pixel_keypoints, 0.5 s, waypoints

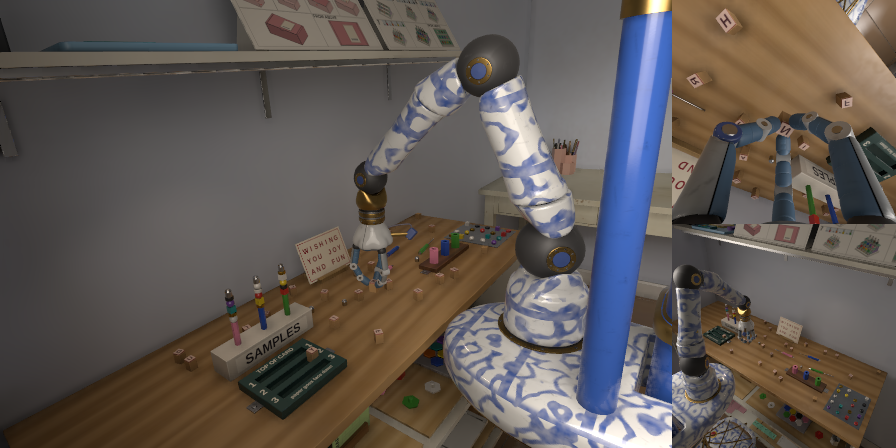R 91 134 977, 6 94 32, -55 30 -78, 14, tips 0 -13 145, 15 7 146, -14 7 146. Base. Camera 546, -9 -94 -32

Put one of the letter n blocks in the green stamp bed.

R535512500539579494534584506t500504498i488497495m512497494 B502610501
